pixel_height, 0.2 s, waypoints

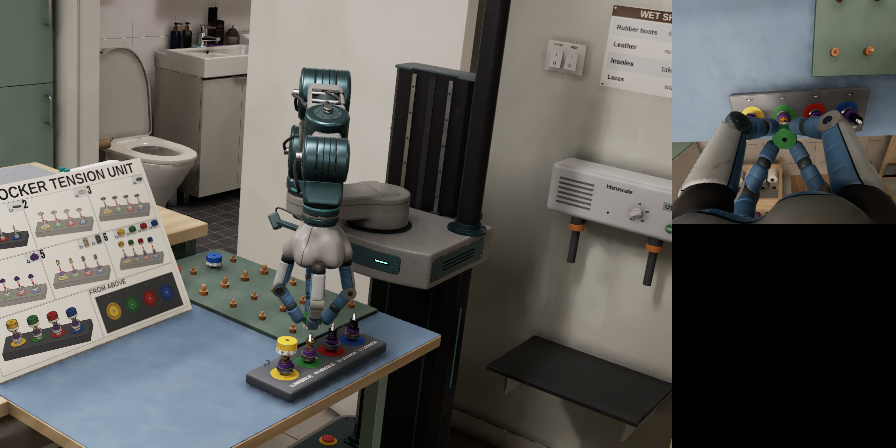R 14 613 1419, 0 100 0, 100 0 9, 27, tips 0 -22 157, 23 0 157, 0 24 158, -23 0 157. Base. Camera 722, 3 31 95, 100 -9 0

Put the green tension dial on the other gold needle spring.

R311317102499500500485t500503499i494500498m499492497r505500498 B500500500
